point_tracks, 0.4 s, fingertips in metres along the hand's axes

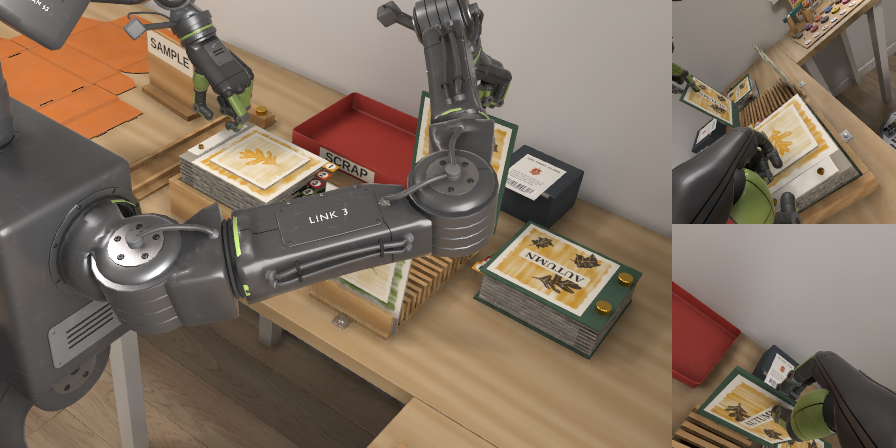R 190 -154 1233, -1 79 61, 65 -46 60, 0, tips 16 41 123, 23 53 126, 6 55 124, -11 43 55, -22 42 51. L -186 -157 1338, -7 78 62, -80 -42 44, 18, tips 17 -24 106, 17 -69 107, 6 -44 75, -10 -40 66, -21 -39 60. Base. Camera 1632, 7 -78 -62
0: (472.2, 43.8, 1.160)
1: (459.6, 121.4, 1.227)
2: (467.2, 116.2, 1.239)
3 thumb: (0.016, 0.041, 0.123)
4 index: (0.023, 0.053, 0.126)
5 middle: (0.006, 0.055, 0.124)
6 ring: (-0.011, 0.043, 0.055)
7 little: (-0.022, 0.042, 0.051)
10: (217.7, 57.5, 1.264)
11: (210.6, 121.0, 1.346)
12: (228.0, 129.6, 1.330)
13 thumb: (0.017, -0.024, 0.106)
14 index: (0.017, -0.069, 0.107)
15 middle: (0.006, -0.044, 0.075)
16 ring: (-0.010, -0.040, 0.066)
17 little: (-0.021, -0.039, 0.060)
base: (0.000, 0.000, 0.000)

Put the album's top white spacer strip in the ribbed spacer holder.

0: (468.1, 48.9, 1.162)
1: (457.8, 125.7, 1.230)
2: (465.9, 120.3, 1.242)
3 thumb: (0.020, 0.059, 0.116)
4 index: (0.020, 0.041, 0.120)
5 middle: (0.006, 0.048, 0.120)
6 ring: (-0.011, 0.044, 0.055)
7 little: (-0.021, 0.041, 0.051)
10: (217.8, 64.2, 1.271)
11: (210.6, 126.9, 1.354)
12: (228.1, 135.5, 1.337)
14 index: (0.017, -0.070, 0.107)
17 little: (-0.021, -0.038, 0.059)
